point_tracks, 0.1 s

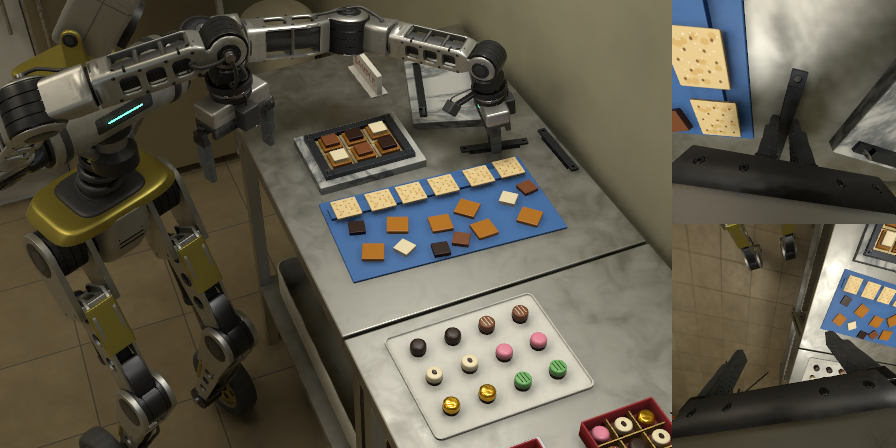R -151 -109 1594, 4 72 69, 71 -51 49, 110. L 322 -163 2059, 18 70 69, -15 -67 72, 15. Base. Camera 1329, -4 -72 -69
0: (229.9, 91.9, 1.511)
1: (207.0, 174.0, 1.562)
2: (269.3, 134.6, 1.626)
10: (489.3, 96.4, 1.976)
11: (491.3, 137.5, 2.071)
12: (495.9, 148.2, 2.046)
base: (0.000, 0.000, 0.000)

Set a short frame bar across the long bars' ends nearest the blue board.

0: (230.4, 92.2, 1.511)
1: (207.4, 174.3, 1.562)
2: (269.7, 134.8, 1.626)
10: (489.5, 97.4, 1.976)
11: (492.4, 140.8, 2.066)
12: (495.0, 146.9, 2.051)
